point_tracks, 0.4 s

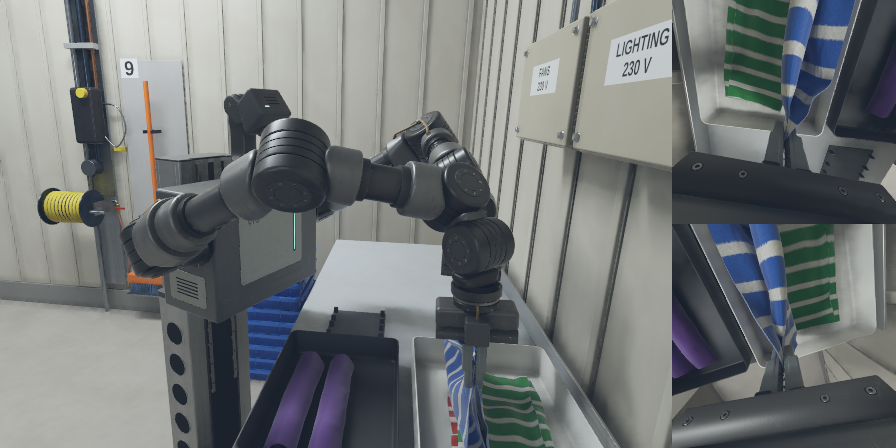R 206 231 645, 5 97 24, 97 1 -24, 4. L 264 171 873, -2 97 25, -97 -8 22, 4. Base. Camera 558, 1 -97 -25
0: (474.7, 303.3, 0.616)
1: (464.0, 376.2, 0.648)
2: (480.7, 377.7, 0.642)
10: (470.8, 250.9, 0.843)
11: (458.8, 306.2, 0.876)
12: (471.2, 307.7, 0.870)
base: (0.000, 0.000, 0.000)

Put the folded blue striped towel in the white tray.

0: (476.1, 321.1, 0.621)
1: (466.1, 392.7, 0.653)
2: (484.4, 394.3, 0.647)
10: (472.9, 263.5, 0.848)
11: (462.0, 318.3, 0.880)
12: (472.2, 319.5, 0.876)
base: (0.000, 0.000, 0.001)
